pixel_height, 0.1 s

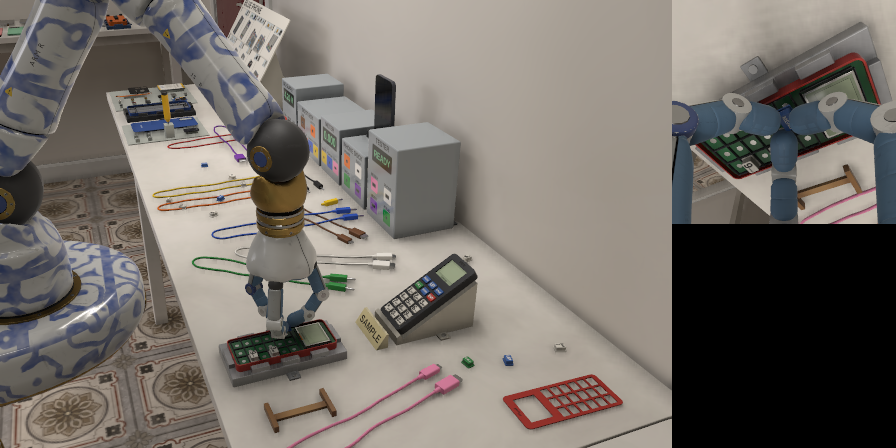R -69 532 750, 0 100 -1, 79 0 -61, 8, tips 0 -12 133, 11 6 133, -10 6 133. Base. Camera 567, 0 45 89, 100 0 0

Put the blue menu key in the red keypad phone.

R282327034500500500492t500509493i488493491m513494490
